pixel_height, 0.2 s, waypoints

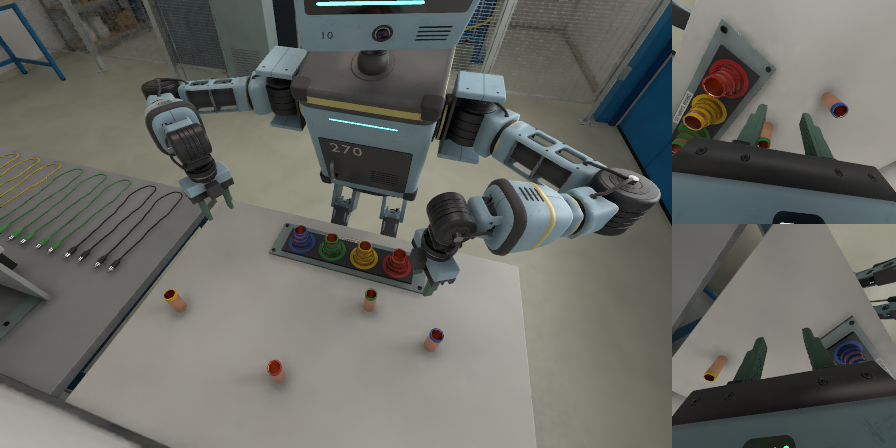R -315 581 559, 1 100 1, 74 -1 68, 51. L 195 595 350, -1 100 0, 20 1 -98, 47. Base. Camera 727, 0 75 66, 100 0 0

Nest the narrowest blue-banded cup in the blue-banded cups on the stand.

R218208147500500501500 L438318117499500500501 B500500500
